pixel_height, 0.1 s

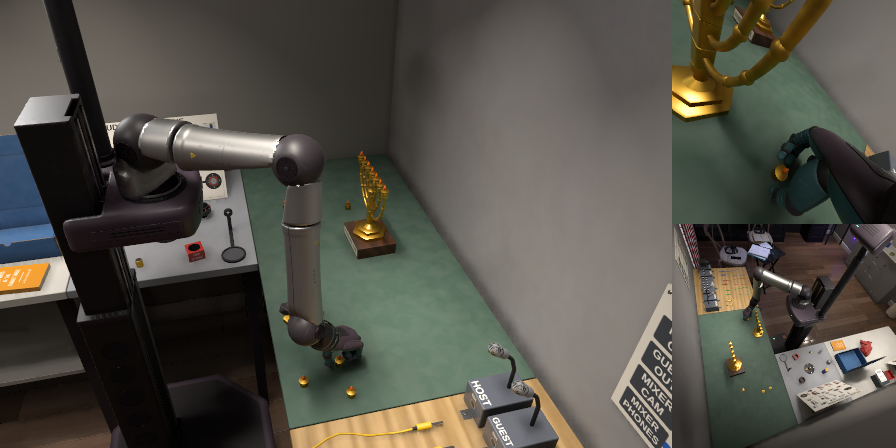R 14 1006 845, 0 100 0, 72 0 69, 36, tips 15 21 124, 23 72 125, 6 73 125, -10 40 66, -21 39 59. Base. Camera 1024, 0 58 82, 100 0 0

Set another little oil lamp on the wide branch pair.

R339359017500500500495t500504500i500495500m500495500r500500500l500500499
